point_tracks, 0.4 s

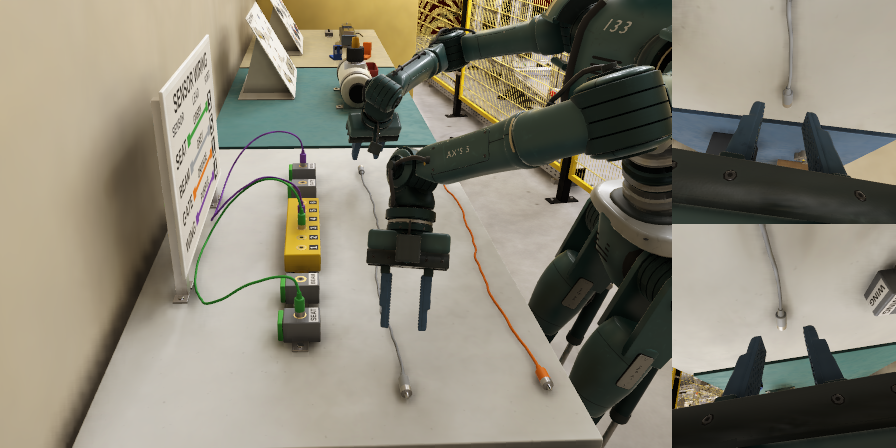R 68 -164 1426, -14 48 87, -98 7 -19, 39. L 92 132 839, -8 99 -13, 99 6 -12, 39. Base. Camera 568, 0 -89 -45
0: (374.5, 119.7, 1.322)
1: (376.9, 151.7, 1.431)
2: (352.1, 152.8, 1.420)
10: (408.4, 232.5, 0.855)
11: (424.5, 321.3, 0.836)
12: (381.0, 317.7, 0.843)
base: (0.000, 0.000, 0.000)

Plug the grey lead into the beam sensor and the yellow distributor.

0: (373.4, 124.7, 1.340)
1: (374.4, 154.4, 1.451)
2: (352.1, 155.4, 1.441)
10: (409.8, 246.4, 0.848)
11: (424.1, 336.3, 0.825)
12: (383.8, 332.7, 0.832)
